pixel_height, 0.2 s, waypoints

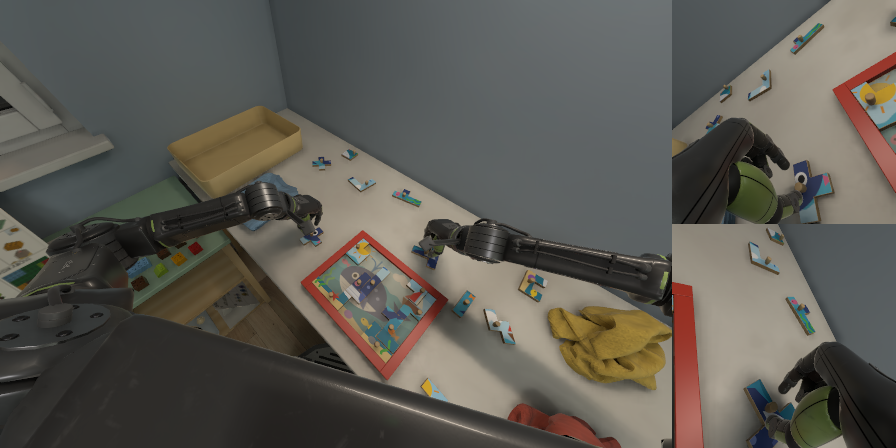R 266 559 323, 0 100 0, -4 0 100, 14, tips 15 26 124, 15 67 126, 6 43 74, -10 41 66, -21 39 59. L -72 541 382, 0 100 1, -61 1 -79, 14, tips 15 -27 125, 15 -67 126, 6 -44 74, -10 -40 66, -21 -39 59. Base. Camera 605, 0 81 59, 100 0 0

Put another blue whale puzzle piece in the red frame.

R428246046500500500501t500500500i500500500m500500499r500500499l501500499 L309227048500489500499t500500500i500500500m500500500r500500500l499500500 B500500500
